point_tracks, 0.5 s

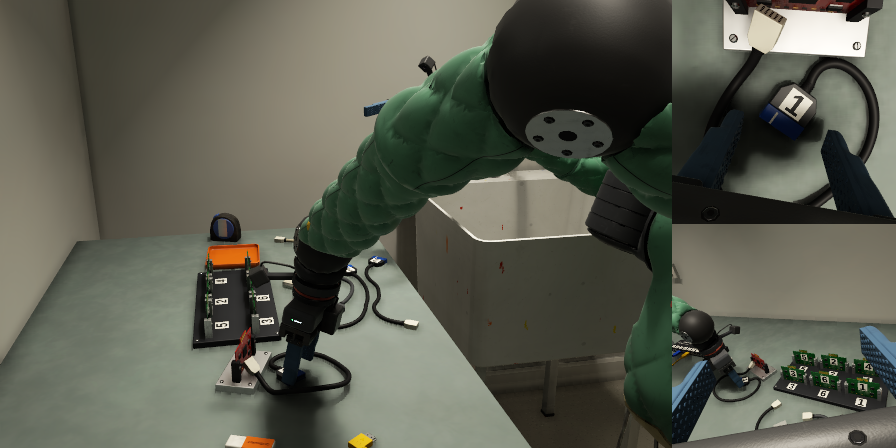R 109 -220 1205, -76 30 -58, -65 -27 71, 110. L -56 212 910, -20 90 38, 33 -31 89, 60. Camera 530, 0 -95 -33
0: (428.6, 103.1, 1.275)
1: (413.1, 118.8, 1.159)
2: (366.9, 109.6, 1.251)
10: (312.5, 295.0, 0.864)
11: (307.7, 349.4, 0.946)
12: (287.6, 376.6, 0.874)

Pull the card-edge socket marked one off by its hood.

0: (429.1, 102.9, 1.275)
1: (413.6, 118.6, 1.159)
2: (367.3, 109.3, 1.251)
10: (346.3, 266.9, 0.842)
11: (321.7, 310.8, 0.948)
12: (295.7, 351.3, 0.828)
